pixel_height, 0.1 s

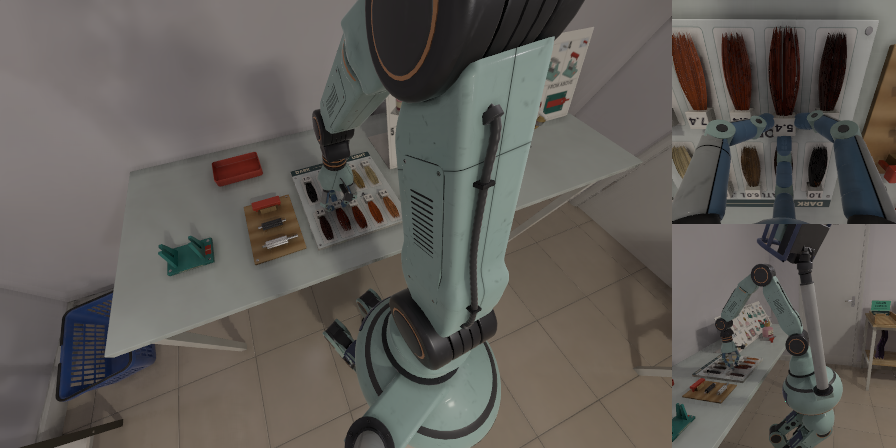R 1 550 408, 3 100 -8, -99 4 16, 21, tips 0 -20 145, 18 11 145, -12 7 144. Base. Camera 598, 0 86 52, 100 0 0

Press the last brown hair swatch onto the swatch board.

R336202048501500500485t501514493i485483489m503499499 B500500500
